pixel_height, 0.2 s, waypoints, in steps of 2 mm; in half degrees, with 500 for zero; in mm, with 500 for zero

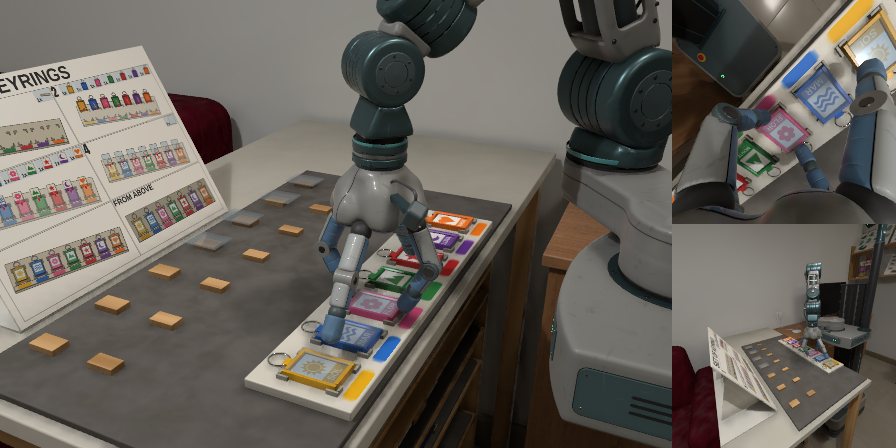R 48 391 708, 0 100 0, -89 0 45, 54, tips 0 -37 158, 116 0 145, 0 36 157, -117 0 144. Camera 1276, 0 39 92, 100 0 0

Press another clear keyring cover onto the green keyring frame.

R375290443501500500503t500499500i508500493m500502500r494500495
